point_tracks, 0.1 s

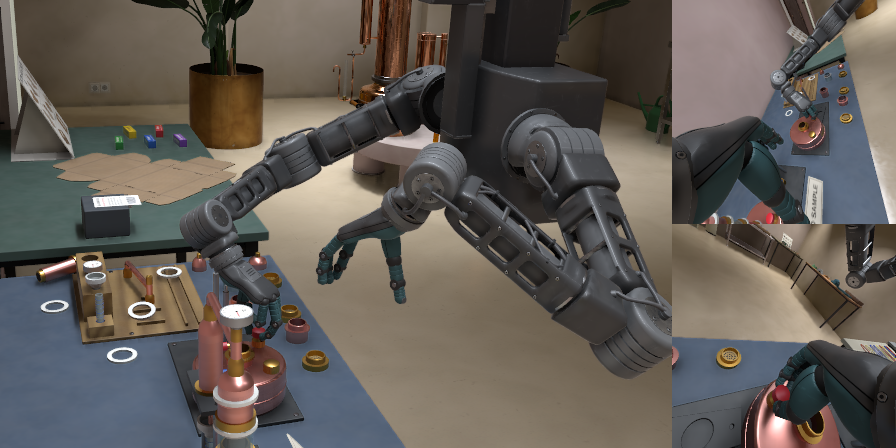R -146 198 1588, -5 93 35, 91 19 -37, 17, tips 14 31 124, 24 63 126, 6 63 124, -10 41 61. L 45 89 1258, -5 93 35, 81 24 -53, 96, tips 15 12 123, 21 -106 124, 4 -106 125, -13 -107 122. Base. Camera 851, 5 -94 -35
0: (258.4, 270.1, 1.546)
1: (248.3, 326.4, 1.595)
2: (265.9, 331.2, 1.581)
3: (0.014, 0.031, 0.124)
4: (0.024, 0.063, 0.126)
5: (0.006, 0.063, 0.124)
6: (-0.010, 0.041, 0.061)
10: (370.6, 207.0, 1.216)
11: (398.6, 294.5, 1.228)
12: (333.3, 272.5, 1.289)
13: (0.015, 0.012, 0.123)
14: (0.021, -0.106, 0.124)
15: (0.004, -0.106, 0.125)
16: (-0.013, -0.107, 0.122)
base: (0.000, 0.000, 0.000)

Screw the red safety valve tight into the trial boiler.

0: (258.5, 270.2, 1.547)
1: (254.1, 326.6, 1.597)
2: (260.4, 331.4, 1.580)
3: (0.016, 0.043, 0.120)
4: (0.023, 0.057, 0.123)
5: (0.006, 0.058, 0.123)
6: (-0.010, 0.041, 0.060)
10: (370.7, 207.0, 1.216)
11: (398.8, 294.4, 1.228)
12: (333.5, 272.5, 1.289)
